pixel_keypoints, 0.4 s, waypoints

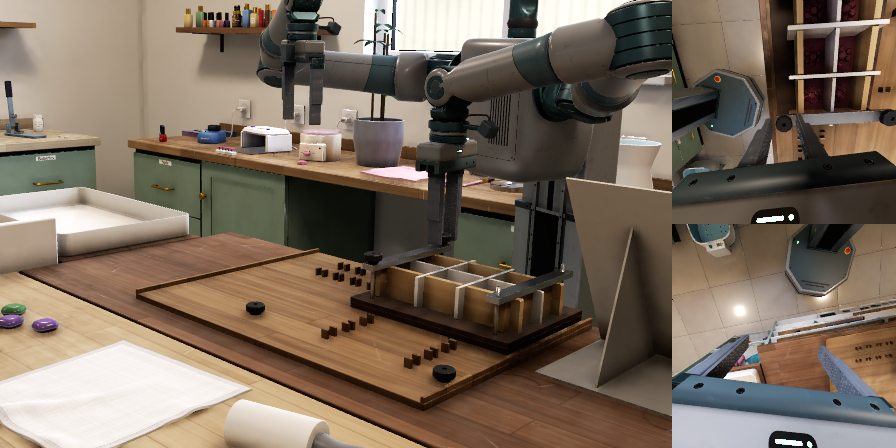R -77 -238 1827, -3 98 21, 46 20 -87, 128. L 188 20 1448, -3 98 21, -61 15 -78, 43. Base. Camera 425, 3 -98 -21

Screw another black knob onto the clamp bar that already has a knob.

R465257500 L609415500597520501612511499 B500500500
